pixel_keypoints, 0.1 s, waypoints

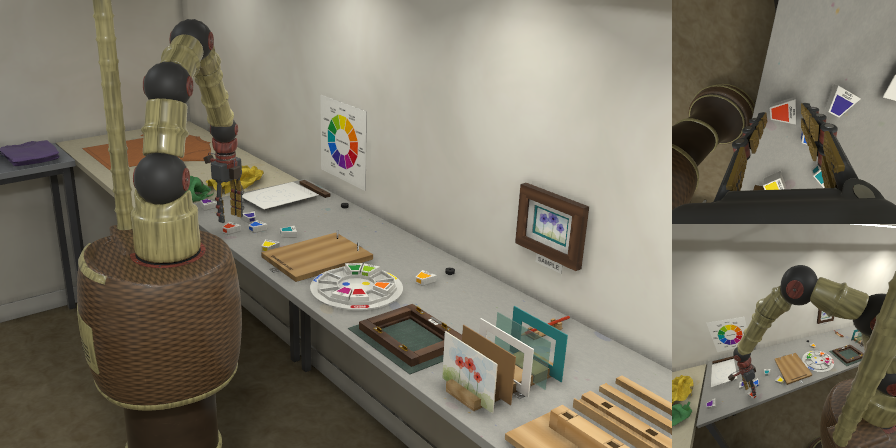R -341 -34 2588, 0 92 39, 60 -32 73, 56. Base. Camera 1846, 0 -92 -38

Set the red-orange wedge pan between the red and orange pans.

R391438502385496502401484502 B500500501
